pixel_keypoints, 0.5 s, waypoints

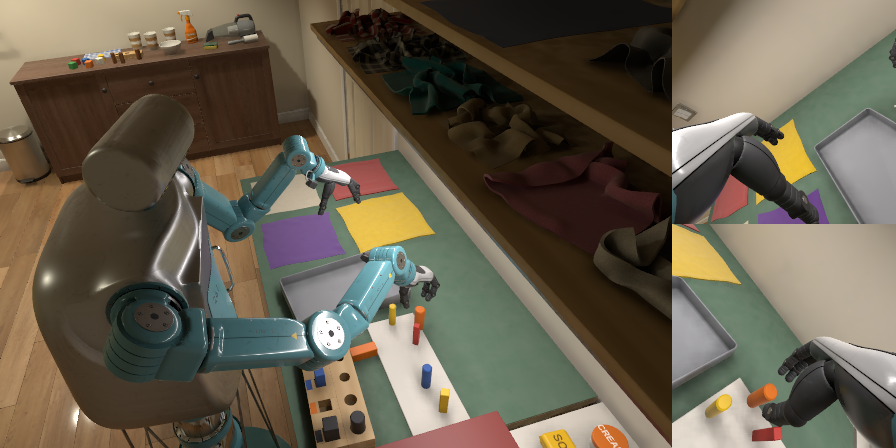R 207 194 1241, 6 80 60, 85 -35 39, 46, tips 15 16 124, 21 77 125, 4 77 125. L 10 -54 1380, 6 80 60, -89 32 -33, 96, tips 15 12 123, 21 -106 124, 4 -106 125. Base. Camera 1033, -6 -80 -60

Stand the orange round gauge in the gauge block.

R584579526573635524591619524t500500500 L500417500484480500520461500
